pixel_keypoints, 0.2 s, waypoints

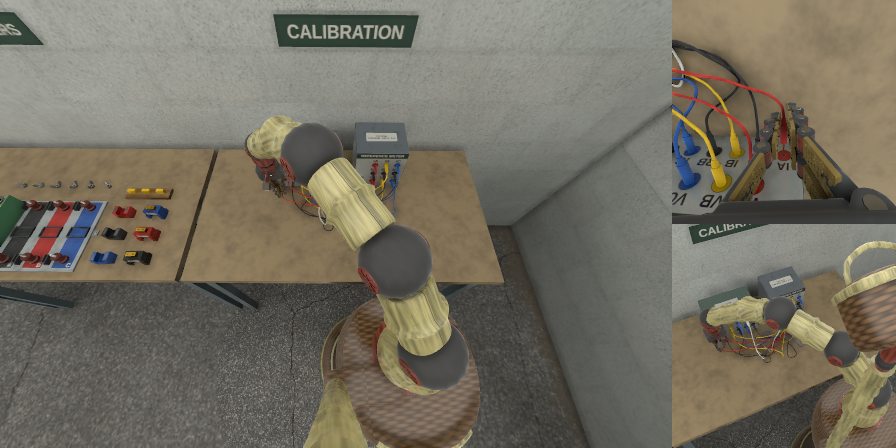R -225 -136 1042, 6 39 92, -100 6 4, 9. Base. Camera 925, 0 -47 -88

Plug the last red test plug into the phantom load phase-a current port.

R437422505447446505444447504
